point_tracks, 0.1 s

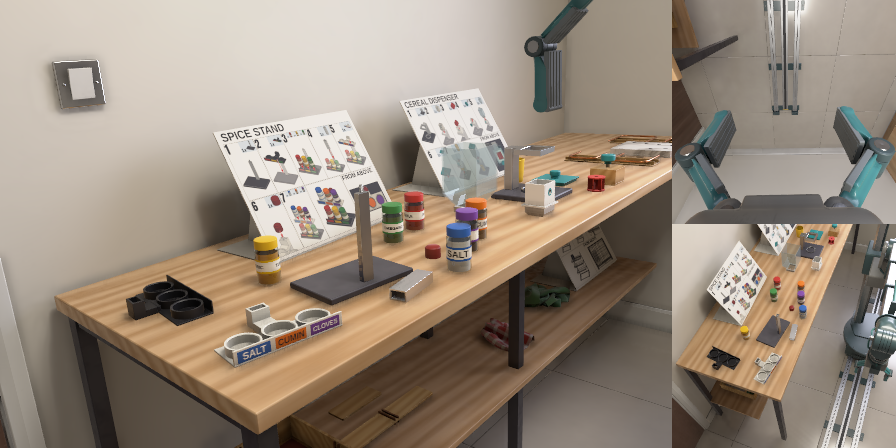R 202 -79 409, 7 96 27, 73 13 -67, 96. Base. Camera 391, -7 -96 -27
0: (633.8, -77.6, 0.376)
1: (542.3, 110.2, 0.448)
2: (719.3, 110.9, 0.370)
base: (0.000, 0.000, 0.000)

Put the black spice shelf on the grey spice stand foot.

0: (632.1, -74.3, 0.375)
1: (540.7, 113.6, 0.446)
2: (718.0, 115.0, 0.368)
base: (0.031, -0.001, 0.000)
